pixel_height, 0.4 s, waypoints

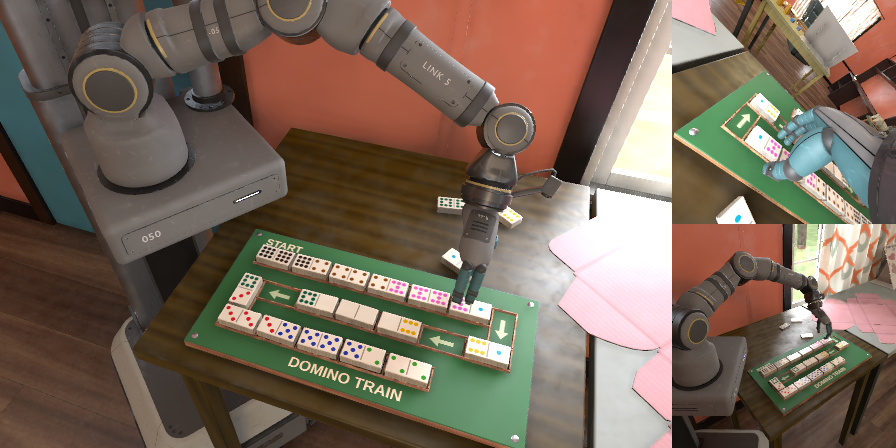R 180 579 454, 0 100 0, -41 0 -91, 38, tips 12 14 105, 17 64 105, 3 64 105. Base. Camera 637, -1 71 70, 100 2 0

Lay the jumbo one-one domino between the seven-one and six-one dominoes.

R459245049500541501501t500499500i500500500m500500500 B500500500
